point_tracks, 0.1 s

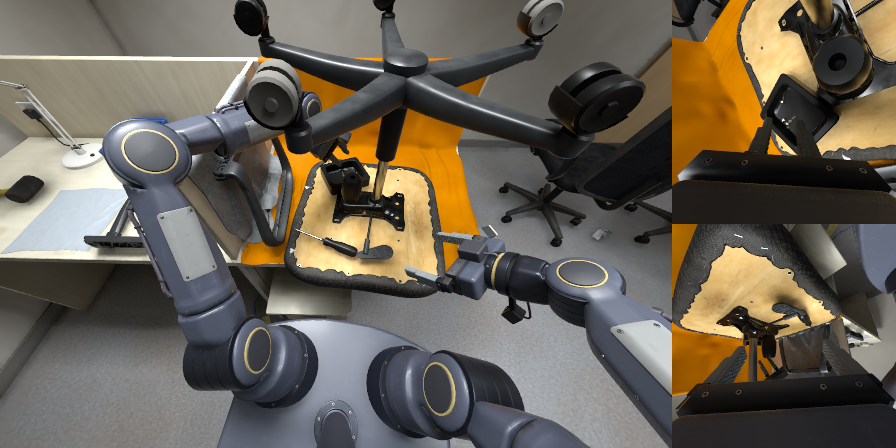R 196 63 474, -54 -11 84, -73 56 -40, 110. L 17 -210 702, 42 24 88, -56 83 4, 33. Base. Head 9 54. Camera 648, 0 -58 -81
0: (491.2, 268.7, 0.374)
1: (444.0, 235.0, 0.500)
2: (409.3, 272.8, 0.448)
10: (322.4, 133.4, 0.596)
11: (335.8, 163.0, 0.703)
12: (345.2, 148.7, 0.700)
base: (0.000, 0.000, 0.000)
head: (0.151, 0.951)

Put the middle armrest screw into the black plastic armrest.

0: (491.0, 268.7, 0.374)
1: (443.9, 235.0, 0.500)
2: (409.1, 272.8, 0.448)
10: (327.3, 135.9, 0.596)
11: (337.0, 162.0, 0.708)
12: (347.2, 153.9, 0.701)
head: (0.149, 0.951)
